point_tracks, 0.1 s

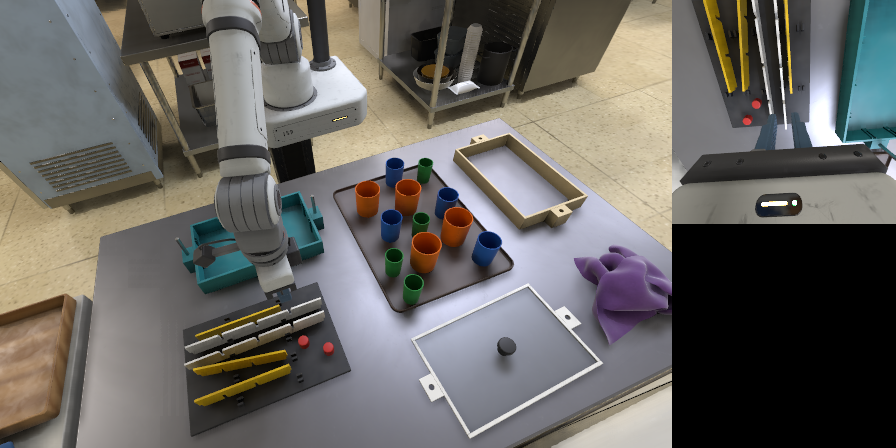R -95 115 604, 7 64 77, -35 -70 62, 20. Base. Camera 649, -7 -64 -76
0: (266.4, 248.8, 0.512)
1: (284.5, 297.4, 0.591)
2: (278.7, 278.7, 0.616)
base: (0.000, 0.000, 0.000)

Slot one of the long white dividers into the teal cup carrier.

0: (272.1, 262.5, 0.542)
1: (288.4, 307.7, 0.621)
2: (283.0, 289.5, 0.646)
